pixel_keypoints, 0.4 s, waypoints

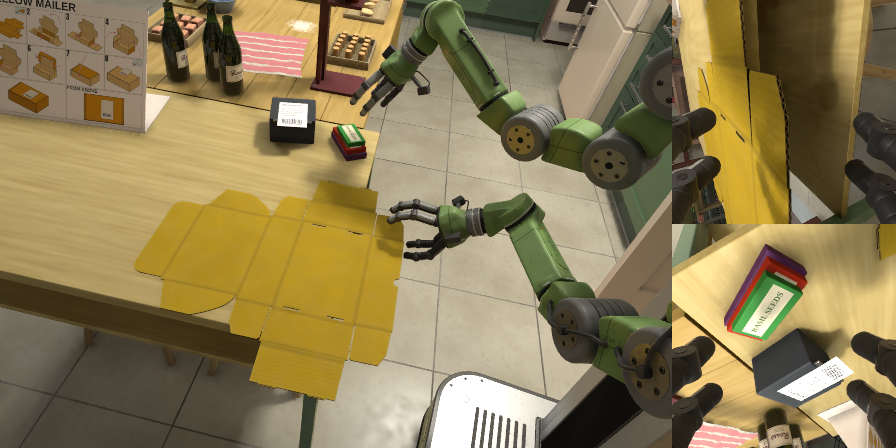R 85 -304 1180, -56 52 65, -52 38 -76, 89, tips 18 -53 146, 18 52 147, -18 53 147, -18 -53 147. L 151 20 1078, -88 15 46, 40 74 54, 90, tips 18 53 146, 18 -53 147, -18 -53 147, -18 52 146. Base. Camera 1538, 9 -71 -70

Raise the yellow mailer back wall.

R564263498544310501521323496t500500500i500500500m500500500r500500500 L632516429588554446569492450t500500500i500499500m500500500r500500500 B500500500
